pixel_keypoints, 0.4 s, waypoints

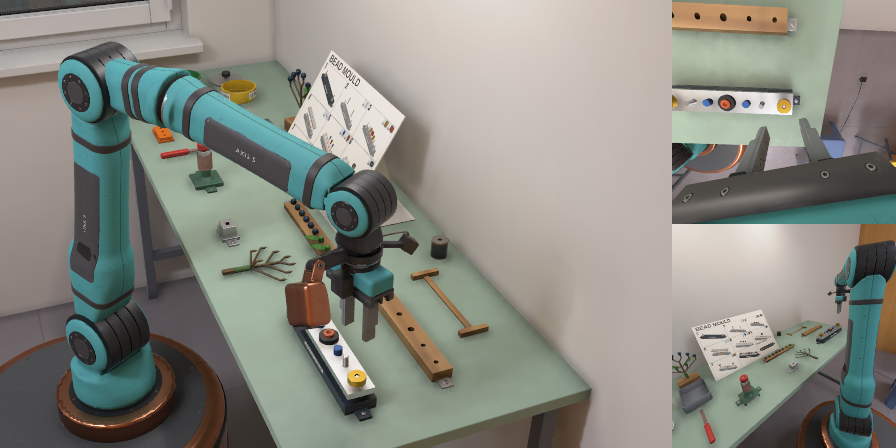R 36 161 1425, -1 85 52, 61 42 -67, 42. Camera 1050, 1 -85 -52

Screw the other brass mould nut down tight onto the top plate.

R523551498509630498533659498
